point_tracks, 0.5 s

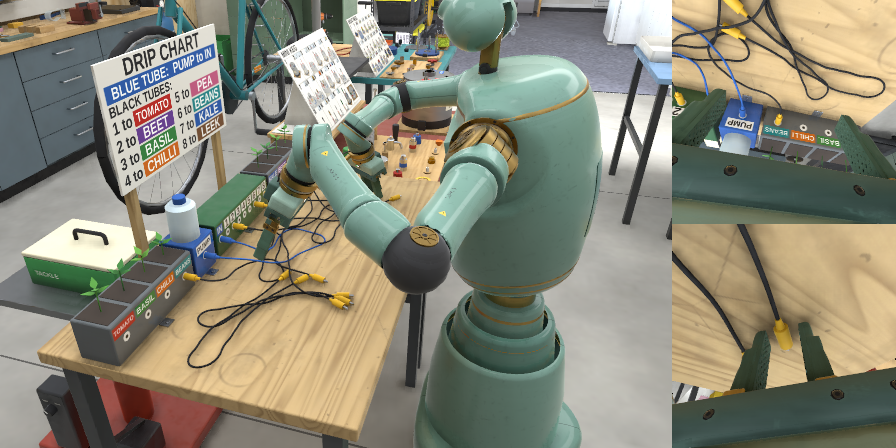R 107 -89 1526, 28 74 62, -58 -38 72, 30. L -118 23 1035, -39 73 56, -30 48 -82, 110. Base. Camera 692, -2 -87 -49
0: (362.6, 156.4, 1.452)
1: (378.8, 194.3, 1.508)
2: (367.6, 188.3, 1.544)
10: (294.5, 186.8, 0.967)
11: (258.4, 253.3, 0.981)
12: (285.4, 219.0, 1.088)
base: (0.000, 0.000, 0.000)

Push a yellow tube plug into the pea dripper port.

0: (363.0, 157.0, 1.454)
1: (375.3, 193.2, 1.521)
2: (370.8, 190.8, 1.535)
10: (294.6, 186.7, 0.967)
11: (258.5, 253.2, 0.981)
12: (285.4, 218.9, 1.088)
